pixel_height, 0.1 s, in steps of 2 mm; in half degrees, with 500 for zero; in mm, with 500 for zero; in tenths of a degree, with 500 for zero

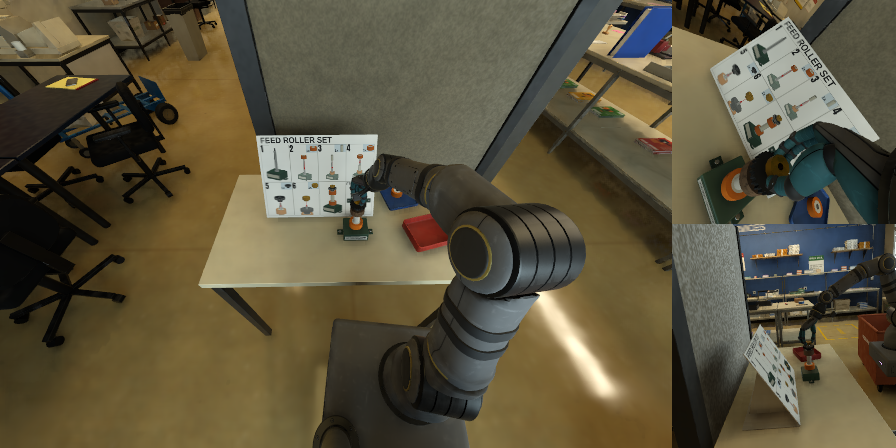R 72 512 492, 2 100 -1, -38 2 92, 21, tips 12 23 104, 20 57 105, 6 57 105. Base. Camera 1510, 0 79 61, 100 0 0

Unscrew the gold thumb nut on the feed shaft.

R358198500500440502485t501518494i498488497m500491497
